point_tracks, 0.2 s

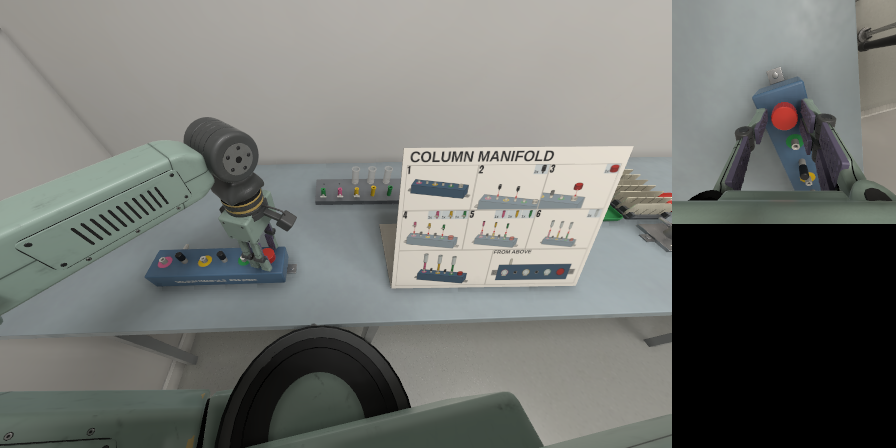R -151 61 484, 0 65 76, -28 73 -62, 42. Base. Head -10 50. Camera 485, 0 -65 -76
0: (249.1, 213.6, 0.393)
1: (271.7, 240.1, 0.504)
2: (258.1, 263.4, 0.465)
base: (0.000, 0.000, 0.000)
head: (-0.177, 0.868)

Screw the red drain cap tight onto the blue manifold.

0: (249.0, 213.5, 0.393)
1: (265.1, 239.9, 0.504)
2: (265.2, 263.7, 0.465)
